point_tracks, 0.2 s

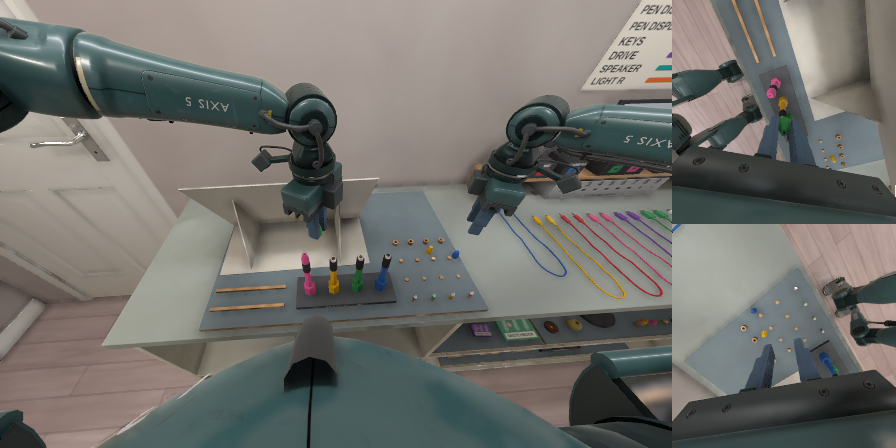R 294 -2 476, 0 71 71, -33 67 -67, 28. L -35 8 433, 0 70 71, 47 -63 62, 15. Base. Head -4 46. Camera 556, 0 -70 -71
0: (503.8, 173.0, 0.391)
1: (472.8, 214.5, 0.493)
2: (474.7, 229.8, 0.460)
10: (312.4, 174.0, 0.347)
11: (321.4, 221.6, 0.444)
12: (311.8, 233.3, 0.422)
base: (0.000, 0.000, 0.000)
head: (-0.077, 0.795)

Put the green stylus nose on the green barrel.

0: (503.7, 173.5, 0.398)
1: (471.3, 214.0, 0.500)
2: (477.2, 229.7, 0.466)
10: (328.3, 173.7, 0.345)
11: (331.6, 224.0, 0.437)
12: (328.0, 231.1, 0.423)
head: (-0.075, 0.795)
